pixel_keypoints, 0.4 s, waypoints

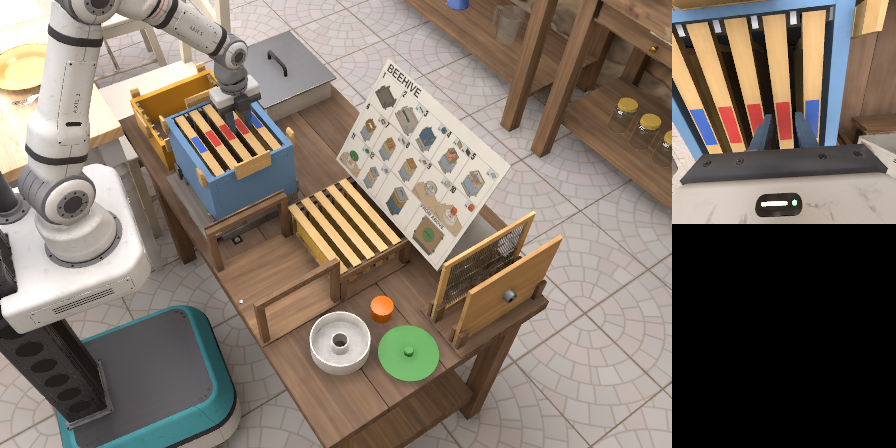R -237 -245 1532, 1 62 79, 84 -43 33, 32. Base. Camera 1288, 0 -61 -79

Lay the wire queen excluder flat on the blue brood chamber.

R399284483397347486413337484 B500500500
